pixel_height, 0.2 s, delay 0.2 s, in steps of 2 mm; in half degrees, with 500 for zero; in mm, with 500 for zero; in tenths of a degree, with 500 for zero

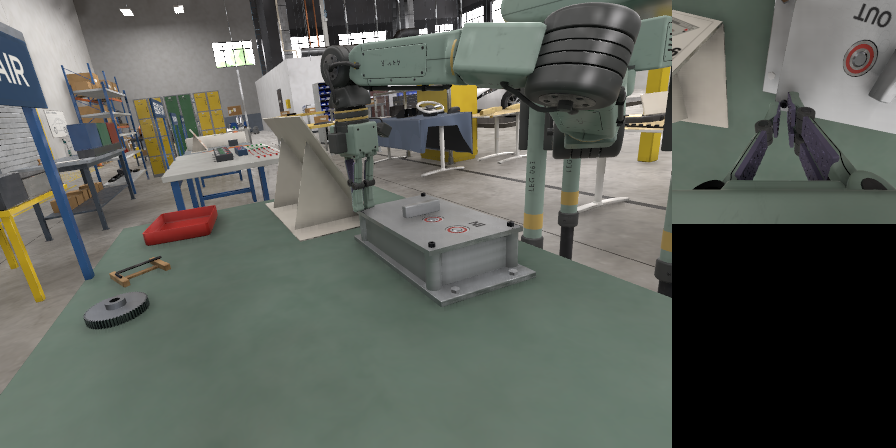R 25 185 713, 0 100 0, 53 0 -85, 9. Base. Camera 1139, -4 30 95, 99 12 0

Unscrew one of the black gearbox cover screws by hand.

R362199477500389499491 B500500500
